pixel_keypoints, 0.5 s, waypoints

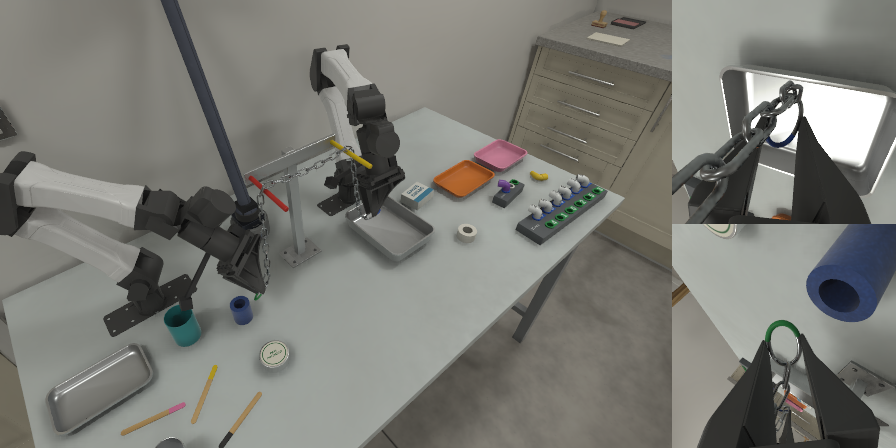R -166 138 827, 72 53 45, -60 14 79, 26. L 85 -33 968, 26 87 42, -43 -29 86, 26. Camera 743, -2 -73 -68

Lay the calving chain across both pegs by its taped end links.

R378553506432591508423591502 L521414495528480490535485496
